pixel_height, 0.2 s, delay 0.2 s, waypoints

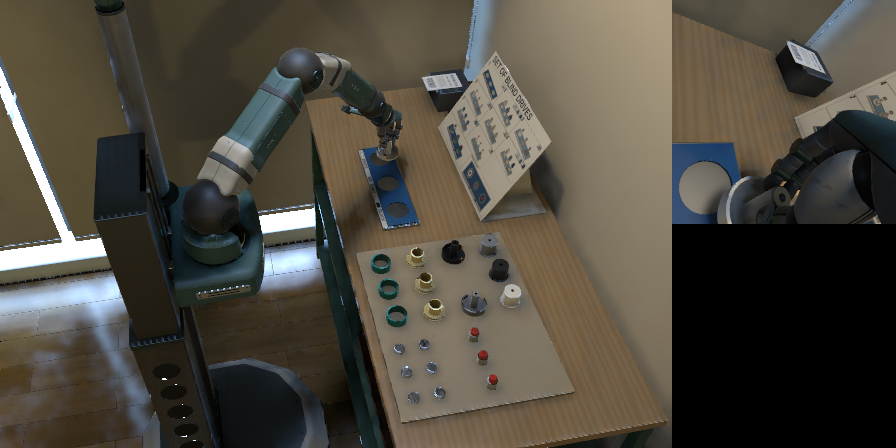R 133 1314 1583, 0 100 -1, 61 1 79, 12, tips 15 33 124, 24 58 126, 7 60 125. Base. Camera 1434, -1 72 69, 100 1 0

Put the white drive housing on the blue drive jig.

R379139088501495500488t501516495i498492497m500492497 B500500500
